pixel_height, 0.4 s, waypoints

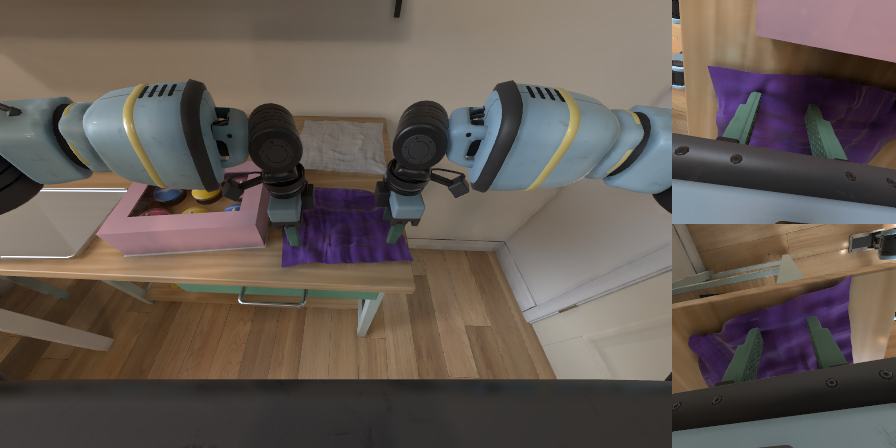R 115 378 288, -1 100 0, 0 0 -100, 50. L -83 379 282, 1 100 0, -2 0 100, 50. Base. Head 0 52. Camera 403, 0 79 62, 100 0 0

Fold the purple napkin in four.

R389226023 L296229022500499500500 B500500500 E500500
